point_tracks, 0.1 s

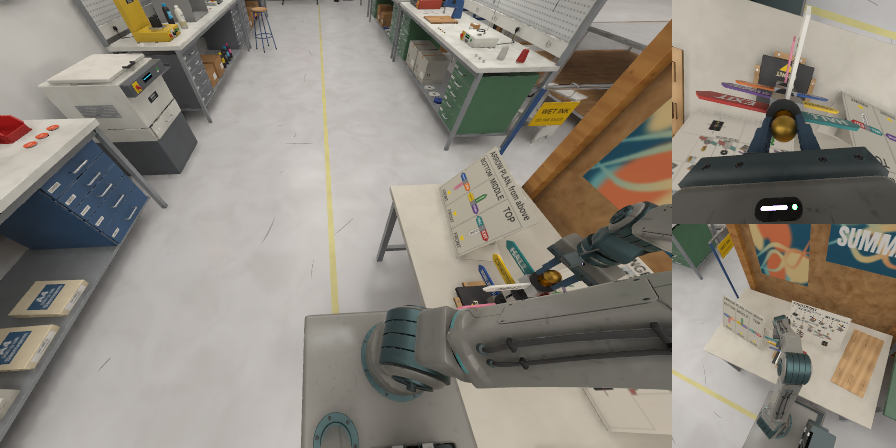R 550 138 575, -1 60 80, -37 -74 56, 33. Base. Camera 834, 0 -61 -80
0: (592.4, 253.9, 0.479)
1: (558.7, 286.2, 0.560)
2: (539.9, 267.9, 0.590)
base: (0.000, 0.000, 0.000)

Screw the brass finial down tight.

0: (591.3, 254.3, 0.480)
1: (552.4, 286.2, 0.561)
2: (544.2, 268.9, 0.590)
base: (0.000, 0.000, 0.001)
